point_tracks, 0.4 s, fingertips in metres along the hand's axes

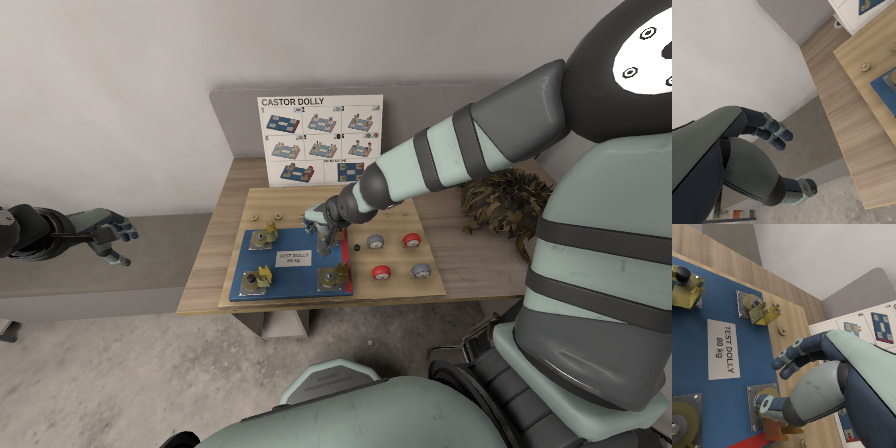R -42 27 548, 0 61 79, -73 -55 42, 28, tips 13 19 104, 20 60 105, 5 59 105, -8 34 55. L -375 42 401, 0 61 79, 39 73 -56, 45, tips 12 -10 105, 19 -68 105, 5 -68 106, -8 -34 55. Base. Camera 593, 0 -61 -79
0: (314.4, 200.0, 0.453)
1: (324.7, 239.8, 0.538)
2: (311.1, 228.6, 0.558)
3 thumb: (0.013, 0.019, 0.104)
4 index: (0.020, 0.060, 0.105)
5 middle: (0.005, 0.059, 0.105)
6 ring: (-0.008, 0.034, 0.055)
10: (60.1, 199.9, 0.306)
11: (122.7, 261.4, 0.382)
12: (127.7, 232.9, 0.419)
13 thumb: (0.012, -0.010, 0.105)
14 index: (0.019, -0.068, 0.105)
15 middle: (0.005, -0.068, 0.106)
16 ring: (-0.008, -0.034, 0.055)
base: (0.000, 0.000, 0.000)

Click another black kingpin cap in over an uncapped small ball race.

0: (355.1, 197.0, 0.497)
1: (356.0, 236.1, 0.578)
2: (348.1, 222.4, 0.605)
4 index: (0.020, 0.061, 0.105)
10: (60.3, 199.8, 0.306)
11: (122.8, 261.4, 0.382)
12: (127.8, 232.7, 0.419)
13 thumb: (0.012, -0.010, 0.104)
14 index: (0.020, -0.068, 0.105)
